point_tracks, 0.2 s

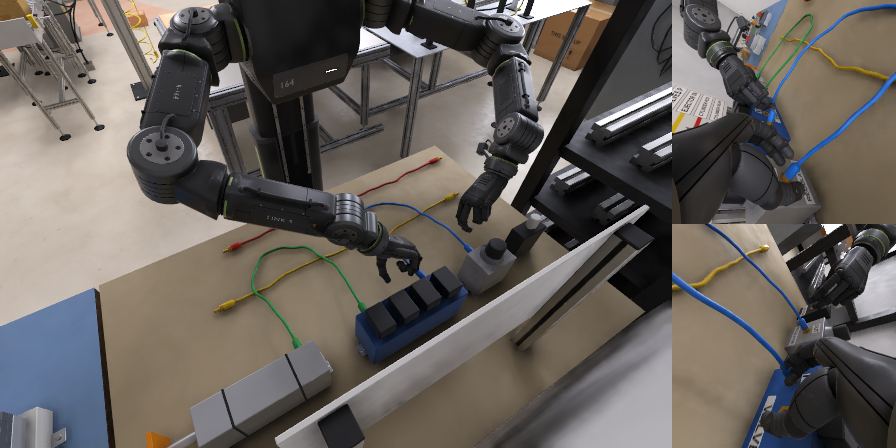R 129 102 684, 17 84 52, 91 -33 24, 44, tips 13 14 104, 19 78 105, 5 64 105, -8 34 56, -18 33 50. L 305 -2 737, 16 84 53, 86 -38 34, 26, tips 13 -20 104, 20 -58 105, 5 -58 105, -8 -34 55, -18 -33 50. Base. Camera 1505, -4 -64 -77
0: (392.7, 223.9, 0.622)
1: (383.7, 278.4, 0.677)
2: (410.7, 266.9, 0.692)
3: (0.013, 0.014, 0.104)
4: (0.019, 0.078, 0.105)
5: (0.005, 0.064, 0.105)
6: (-0.008, 0.034, 0.056)
7: (-0.018, 0.033, 0.050)
10: (475.7, 172.7, 0.674)
11: (479.5, 218.3, 0.745)
12: (464.7, 226.1, 0.729)
13: (0.013, -0.020, 0.104)
14: (0.020, -0.058, 0.105)
15: (0.005, -0.058, 0.105)
16: (-0.008, -0.034, 0.055)
17: (-0.018, -0.033, 0.050)
base: (0.000, 0.000, 0.000)

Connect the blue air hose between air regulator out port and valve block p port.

0: (387.5, 220.2, 0.619)
1: (384.6, 273.0, 0.677)
2: (402.9, 264.5, 0.688)
4: (0.018, 0.038, 0.096)
6: (-0.008, 0.033, 0.056)
7: (-0.018, 0.033, 0.049)
10: (473.7, 171.1, 0.673)
11: (477.9, 216.9, 0.744)
12: (463.1, 224.6, 0.728)
14: (0.020, -0.059, 0.105)
base: (0.000, 0.000, -0.002)
